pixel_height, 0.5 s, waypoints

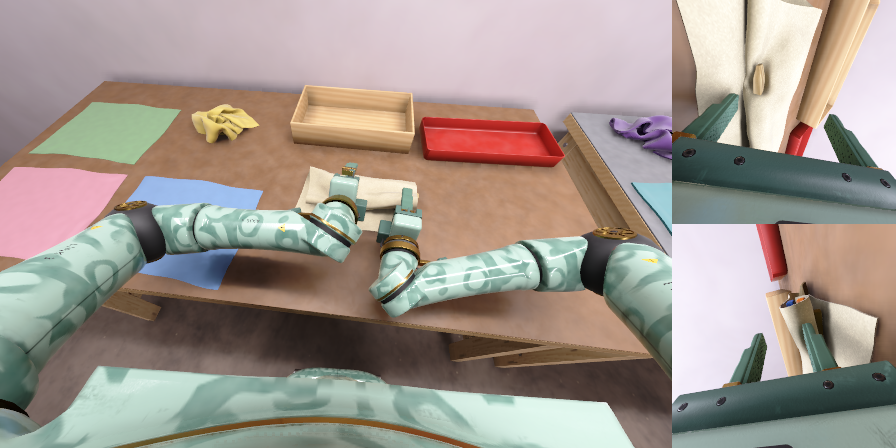R 148 420 323, 24 17 96, -3 99 -16, 45. L 28 415 350, 18 54 82, 12 -84 53, 104. Base. Camera 480, 0 84 54, 100 0 0

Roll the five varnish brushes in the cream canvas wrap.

R403202060500500500491 L348191063491500502500 B500500500
